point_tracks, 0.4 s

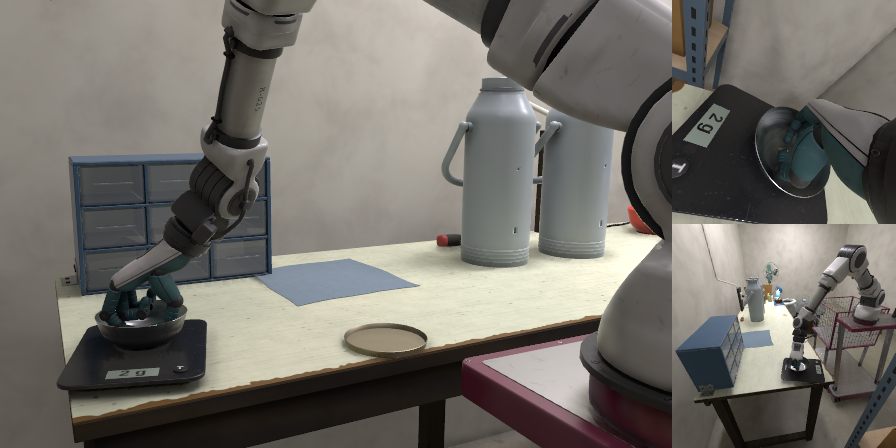R -262 155 861, 0 98 17, -100 0 0, 6, tips 18 32 106, 18 61 108, 7 44 70, -10 40 63. Camera 326, 0 -98 -17
0: (137.7, 250.5, 0.840)
1: (151.6, 337.0, 0.861)
2: (132.8, 336.9, 0.861)
3: (0.018, 0.032, 0.106)
4: (0.018, 0.061, 0.108)
5: (0.007, 0.044, 0.070)
6: (-0.010, 0.040, 0.063)

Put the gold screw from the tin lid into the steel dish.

0: (136.6, 229.8, 0.835)
1: (151.2, 317.3, 0.856)
2: (131.1, 317.2, 0.856)
3: (0.018, 0.029, 0.106)
4: (0.018, 0.065, 0.108)
5: (0.007, 0.044, 0.073)
6: (-0.010, 0.040, 0.066)
